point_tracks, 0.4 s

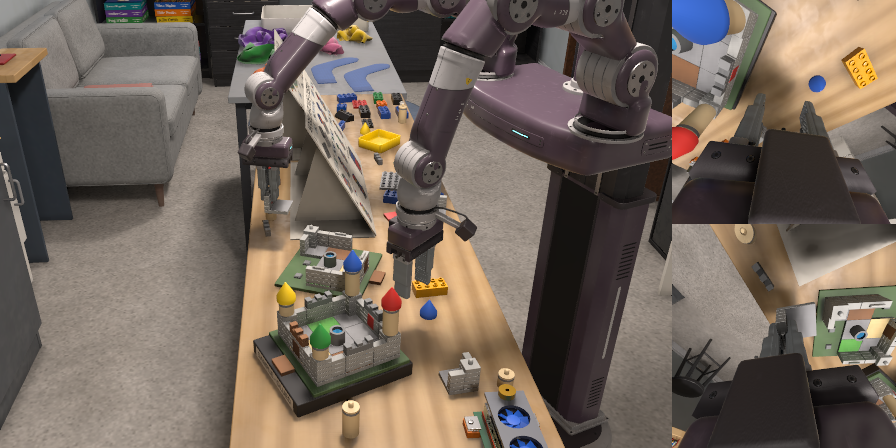R -140 -65 1453, 0 87 50, 98 9 -16, 11. L 132 101 1187, 0 87 49, 67 -37 64, 48. Base. Camera 770, 0 -88 -48
0: (265.9, 139.7, 1.393)
1: (261.8, 191.8, 1.455)
2: (275.9, 193.0, 1.450)
10: (415.4, 220.9, 1.128)
11: (423.3, 273.4, 1.209)
12: (399.7, 290.0, 1.165)
base: (0.000, 0.000, 0.000)

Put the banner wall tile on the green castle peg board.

0: (286.7, 166.9, 1.329)
1: (284.2, 220.4, 1.390)
2: (293.4, 221.9, 1.385)
10: (446.5, 252.4, 1.055)
11: (441.7, 303.4, 1.143)
12: (440.1, 328.4, 1.085)
